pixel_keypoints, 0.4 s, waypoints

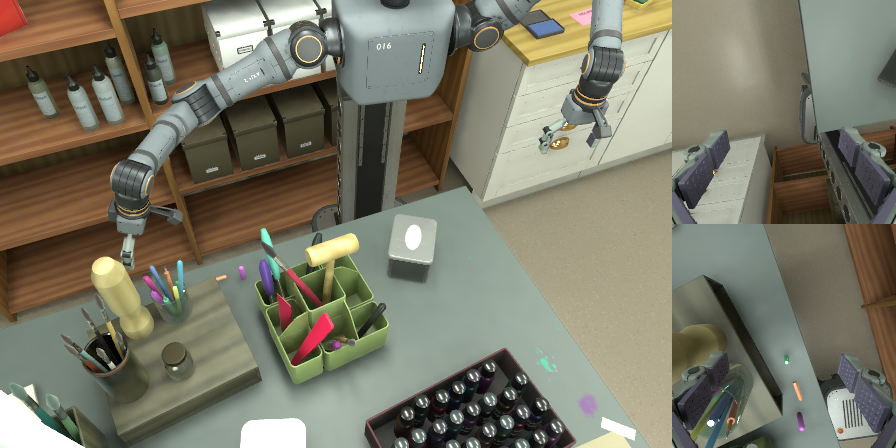R -454 49 1261, -26 59 77, 0 -79 61, 106. L 533 -176 1297, 0 61 79, -98 14 -11, 106. Camera 1240, 0 -61 -79

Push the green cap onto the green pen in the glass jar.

R313499537309565547316522523 L745326500702391500753380500
